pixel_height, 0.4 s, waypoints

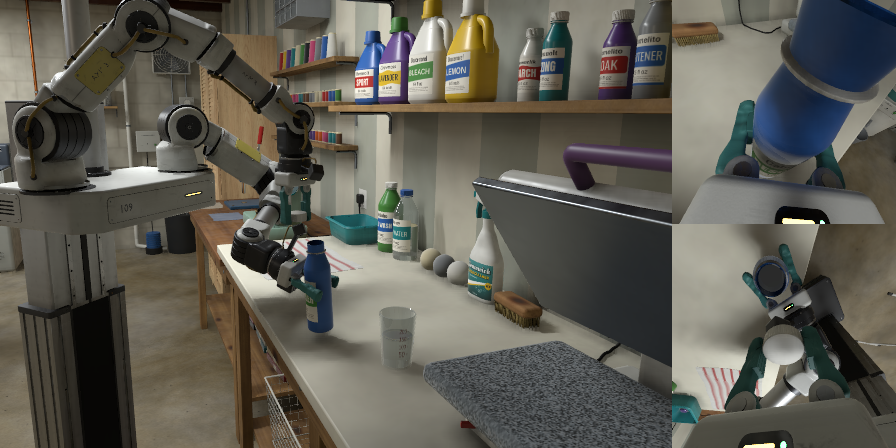R -81 210 1093, 0 100 0, -68 0 -73, 38. L -23 350 1057, 85 35 -39, -45 10 -89, 59. Camera 464, 0 20 98, 100 0 0

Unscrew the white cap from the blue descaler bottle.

R291208268500500500463 L351287114530507489490
